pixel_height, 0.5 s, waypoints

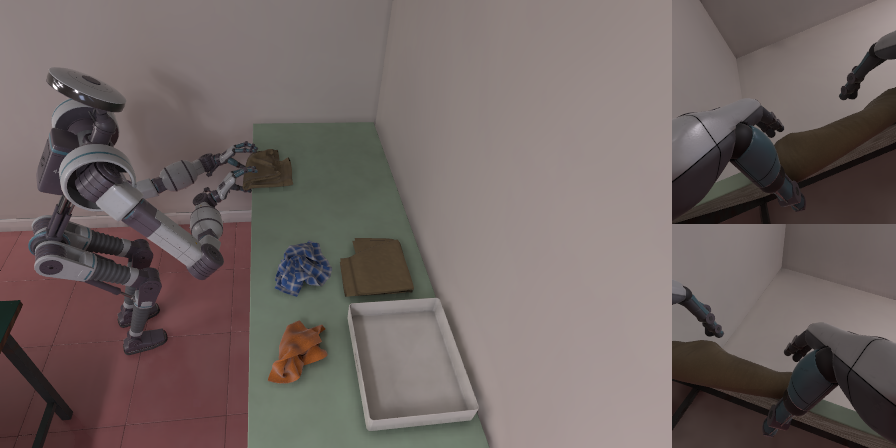R -338 1362 1726, 87 22 44, 24 -97 2, 115, tips 21 -10 153, 30 126 155, 6 125 155. L -362 1373 1909, 96 24 -11, -25 97 -4, 114, tips 21 9 153, 30 -126 155, 5 -125 155. Base. Camera 1371, 4 69 73, 100 -6 0

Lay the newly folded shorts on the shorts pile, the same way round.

R255179010500500500499t500501500i500499500m500500500 L255159000500500500499t500500500i500501500m500500500 B500500500
